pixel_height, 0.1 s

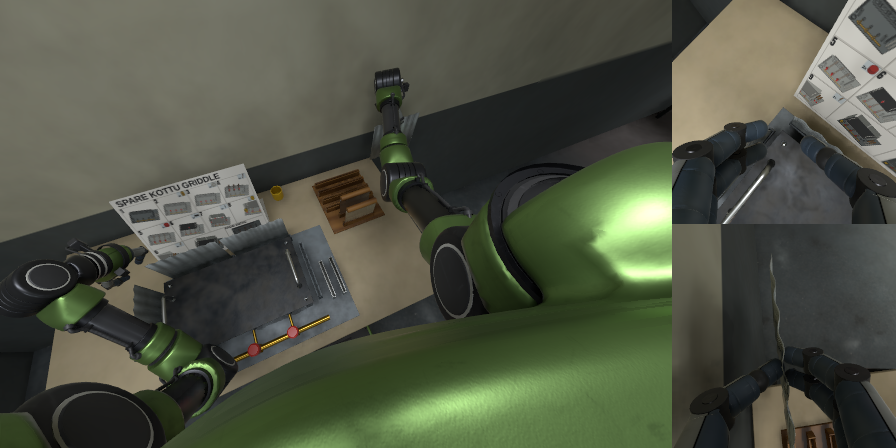R 245 601 799, 50 86 9, 36 -11 -93, 0, tips 0 -8 144, 12 7 146, -12 6 146. L -556 586 184, -41 90 17, 53 8 84, 30, tips 0 24 145, 12 -23 147, -12 -22 147. Base. Camera 845, 0 88 48, 100 0 0

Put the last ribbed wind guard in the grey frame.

R395121245500500500501t500525485i500480489m500477488 L128267258500500500500t500500500i500500500m500500500 B499449499
